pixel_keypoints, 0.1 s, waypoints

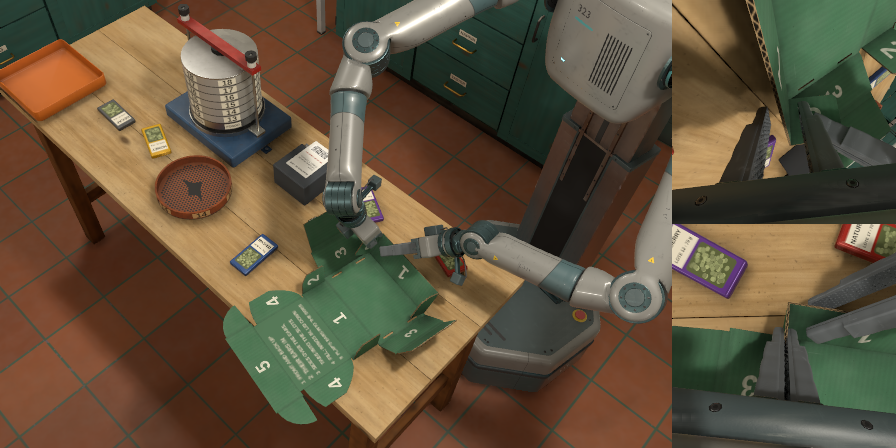R 84 43 1661, 27 38 89, 60 66 -46, 2. L 135 65 1670, -71 12 70, -69 10 -72, 33. Base. Camera 1420, 2 -59 -80

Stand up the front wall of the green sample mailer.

R521497504531523502535529504 L592531500549538506557536494 B500501500
